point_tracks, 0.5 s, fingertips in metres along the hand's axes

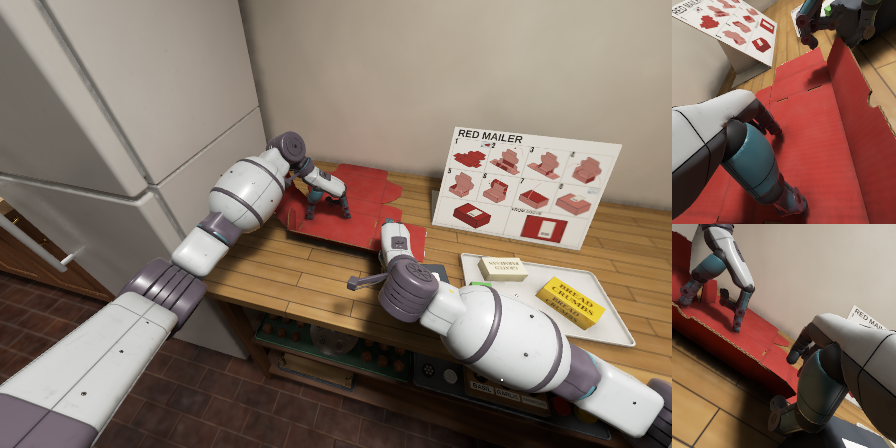R 139 70 704, 7 30 95, 14 -95 28, 35, tips 23 20 140, 23 96 141, 9 54 93. L -18 -32 841, 0 71 70, -100 4 -3, 70, tips 21 5 153, 21 -117 156, 9 -54 93. Base. Head -2 44. Camera 593, 0 -71 -70
0: (391.9, 238.4, 0.590)
1: (385.1, 258.9, 0.696)
2: (386.9, 239.1, 0.712)
3 thumb: (0.023, 0.020, 0.140)
4 index: (0.023, 0.096, 0.141)
5 middle: (0.009, 0.054, 0.093)
10: (328.7, 182.9, 0.758)
11: (315.7, 213.8, 0.840)
12: (343.3, 212.8, 0.843)
13 thumb: (0.021, 0.005, 0.153)
14 index: (0.021, -0.117, 0.156)
15 middle: (0.009, -0.054, 0.093)
base: (0.000, 0.000, 0.000)
head: (-0.029, 0.776)

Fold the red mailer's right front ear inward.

0: (392.0, 238.9, 0.591)
1: (385.2, 259.5, 0.697)
2: (386.9, 239.5, 0.713)
3 thumb: (0.022, 0.020, 0.140)
10: (328.8, 183.6, 0.759)
11: (315.7, 214.3, 0.841)
12: (343.3, 213.2, 0.845)
13 thumb: (0.022, 0.005, 0.153)
14 index: (0.021, -0.122, 0.154)
15 middle: (0.009, -0.055, 0.093)
